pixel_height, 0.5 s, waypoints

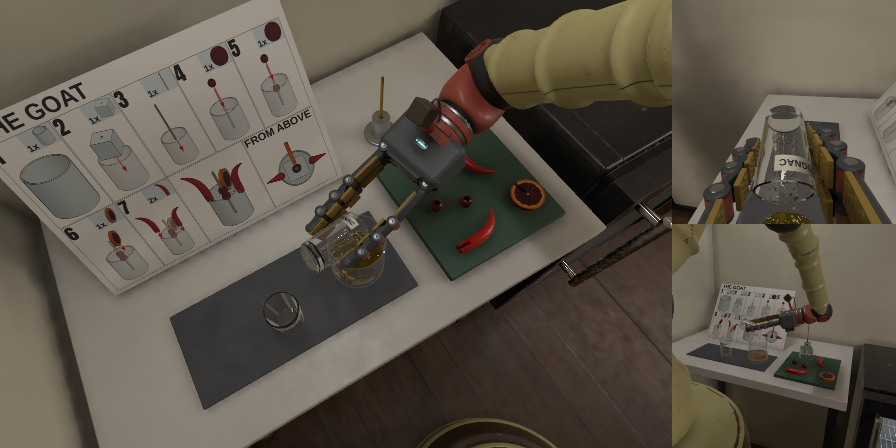R -29 478 196, -72 31 -63, -66 1 75, 45. Camera 610, -6 91 41, 100 7 0

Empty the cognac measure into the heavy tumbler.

R339236133494501506493
